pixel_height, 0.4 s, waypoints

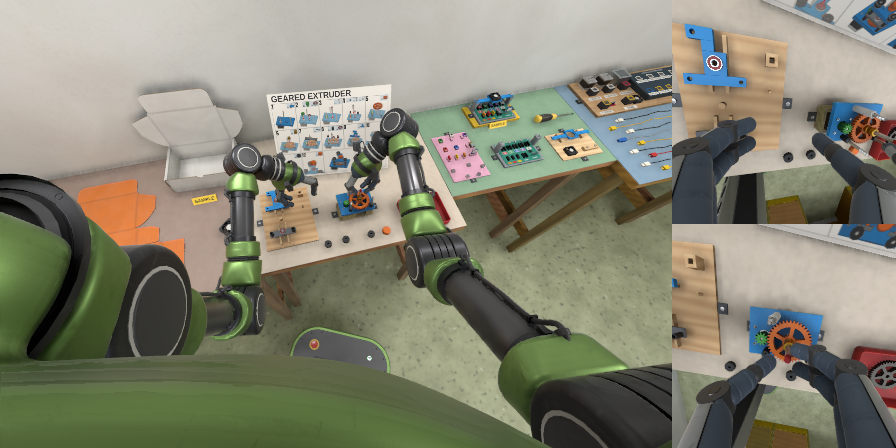R 76 729 487, -8 100 -3, 89 9 44, 16, tips 0 -17 146, 12 16 147, -12 16 147. L -107 733 463, 24 97 6, 94 -24 23, 60, tips 0 39 145, 12 -38 146, -12 -38 147. Base. Head 13 63. Camera 861, 0 89 45, 100 0 0

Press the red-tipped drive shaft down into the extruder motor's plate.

R366184138491500517500t500500500i500499500m500500500 L301195128500500500501t500500500i500500500m500500500 B500500500
